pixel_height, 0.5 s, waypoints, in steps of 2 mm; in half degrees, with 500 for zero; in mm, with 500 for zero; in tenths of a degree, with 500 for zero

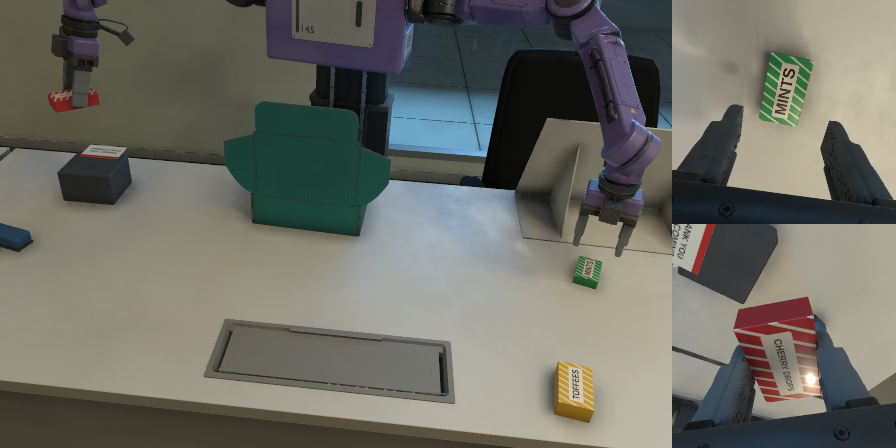R -506 477 1168, -21 97 -15, 59 0 -81, 49. L 529 652 961, 4 100 8, 91 0 -41, 66. Base. Camera 1483, 2 55 84, 100 -4 0

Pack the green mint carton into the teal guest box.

R074095503500500500498 L590259394500502500494 B500500500
